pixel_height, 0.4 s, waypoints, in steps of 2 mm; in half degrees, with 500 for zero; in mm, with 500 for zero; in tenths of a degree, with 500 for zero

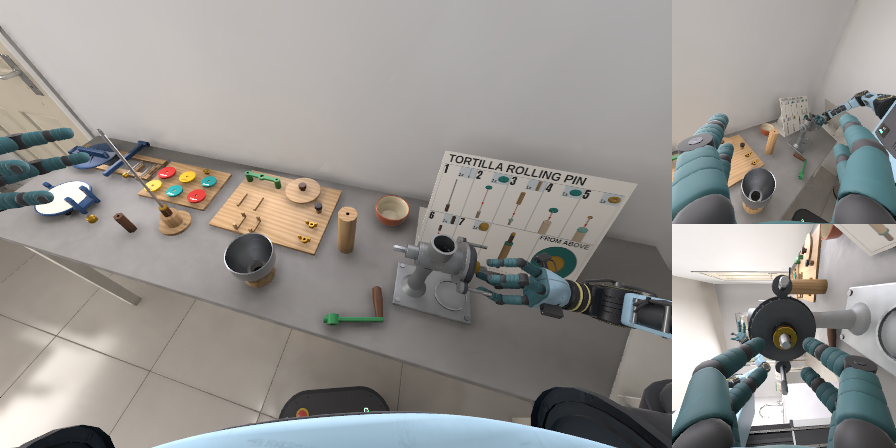R 323 491 233, -95 7 29, 6 100 -2, 38, tips 19 -27 131, 19 27 131, -19 27 131, -19 -27 131. L -370 211 262, 91 7 40, 40 -26 -88, 112, tips 19 66 131, 19 -66 131, -19 -66 131, -19 66 131. Base. Camera 1442, 0 79 61, 100 0 0

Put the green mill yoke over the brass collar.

R498248495518491453499t500500500i500500500m500500500r500500500 L050161616500500500500 B500500500
